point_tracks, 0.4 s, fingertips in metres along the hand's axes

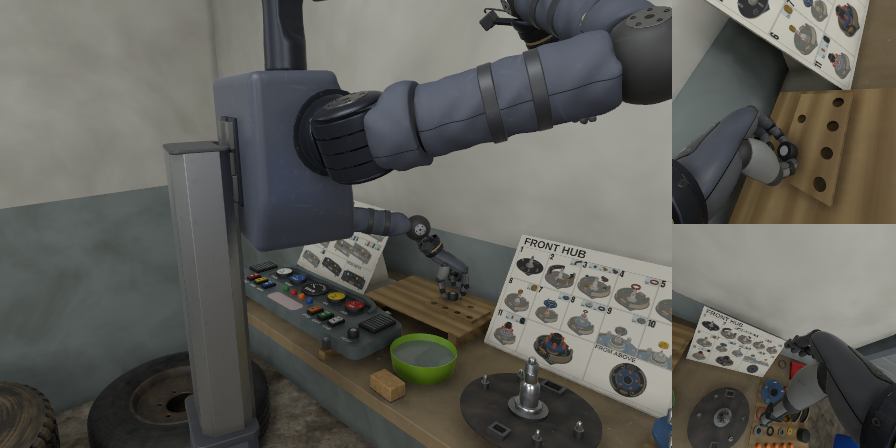R 388 -189 842, 3 96 27, 91 -13 39, 96, tips 15 -12 123, 21 106 124, 4 106 125, -13 107 122, -28 104 102. L 336 203 1362, 2 96 27, -99 -1 11, 13, tips 15 -26 124, 15 -66 125, 6 -44 69, -9 -40 61, -21 -39 55. Base. Camera 1492, -3 -96 -27
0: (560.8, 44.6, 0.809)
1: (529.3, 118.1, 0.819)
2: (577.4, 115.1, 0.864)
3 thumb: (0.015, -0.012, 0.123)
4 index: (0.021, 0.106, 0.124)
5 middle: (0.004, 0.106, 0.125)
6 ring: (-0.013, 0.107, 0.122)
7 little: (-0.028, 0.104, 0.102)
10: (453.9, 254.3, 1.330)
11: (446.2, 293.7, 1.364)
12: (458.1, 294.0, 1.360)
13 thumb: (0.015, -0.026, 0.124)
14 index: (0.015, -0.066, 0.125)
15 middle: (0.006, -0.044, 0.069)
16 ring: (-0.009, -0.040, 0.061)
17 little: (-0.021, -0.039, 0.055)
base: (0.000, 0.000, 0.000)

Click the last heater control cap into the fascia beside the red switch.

10: (454.2, 249.9, 1.326)
11: (448.8, 289.6, 1.359)
12: (455.9, 289.8, 1.357)
13 thumb: (0.016, -0.042, 0.119)
14 index: (0.017, -0.049, 0.120)
15 middle: (0.006, -0.044, 0.065)
16 ring: (-0.009, -0.041, 0.057)
17 little: (-0.021, -0.041, 0.053)
